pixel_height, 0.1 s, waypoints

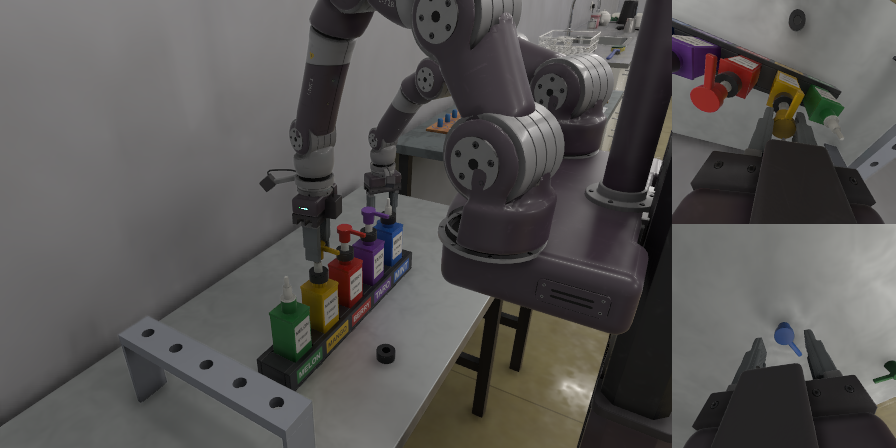R 115 628 1265, 0 100 0, 95 0 32, 56. L -48 469 794, -1 100 -1, -39 -1 -92, 30. Base. Camera 688, -1 46 89, 100 3 0

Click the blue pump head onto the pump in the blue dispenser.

R381212060 L317254208500500500470 B500500500
